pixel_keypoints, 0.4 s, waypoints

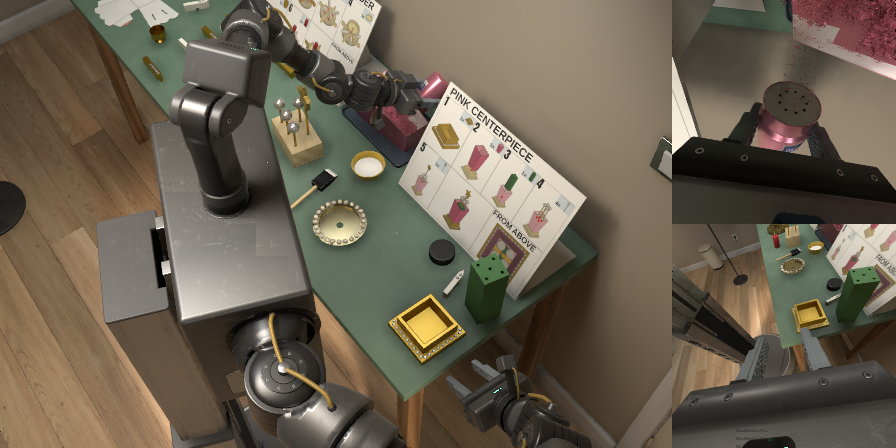R 228 266 1375, -40 -24 88, 85 -47 26, 45. L 234 -316 1903, 84 -5 55, -40 -74 54, 58. Base. Camera 1565, -6 -57 -82

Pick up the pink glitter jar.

R668769500 L559293505591282502604309505 B500500500
